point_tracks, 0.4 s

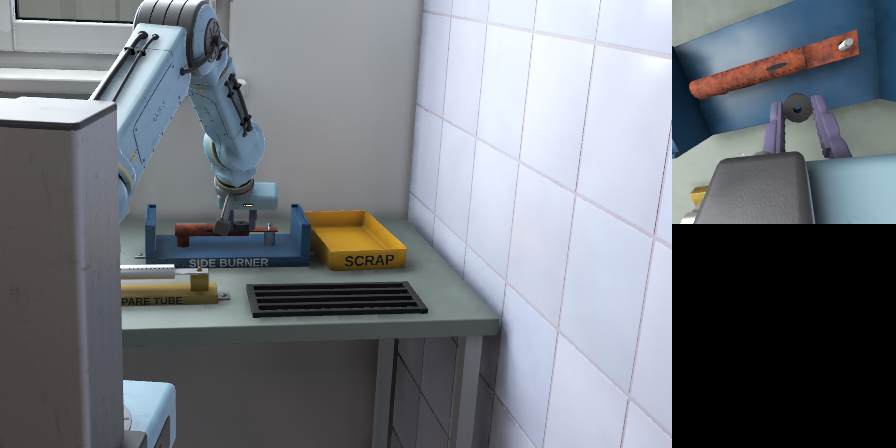R -187 -2 1582, -9 68 73, 99 0 12, 27. Base. Camera 527, 5 -96 -28
0: (233.1, 174.5, 1.495)
1: (219.5, 221.9, 1.579)
2: (245.6, 222.0, 1.585)
base: (0.000, 0.000, 0.000)

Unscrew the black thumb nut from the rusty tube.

0: (223.8, 196.8, 1.500)
1: (215.0, 243.2, 1.584)
2: (233.7, 243.3, 1.588)
